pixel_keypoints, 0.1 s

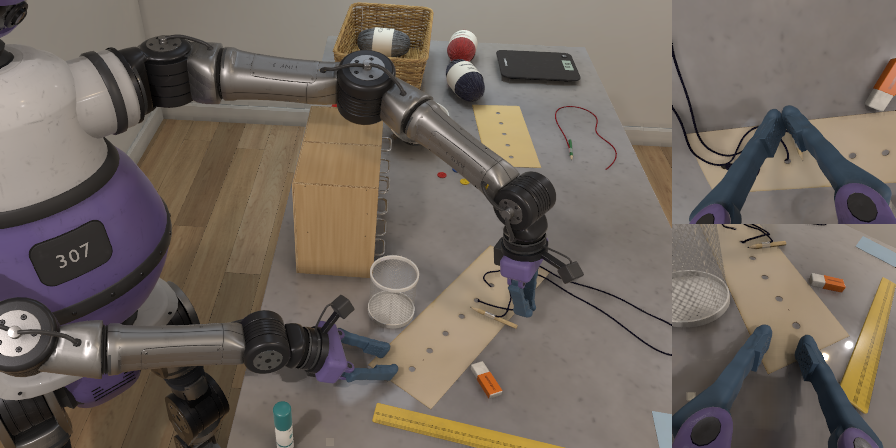R 76 219 999, 86 23 46, 22 64 -74, 28. L 313 136 1031, 17 82 55, -57 54 -62, 0. Camera 836, 1 -76 -65

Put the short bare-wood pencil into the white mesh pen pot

R481693506541694505548727509 L684544508681637503688618512
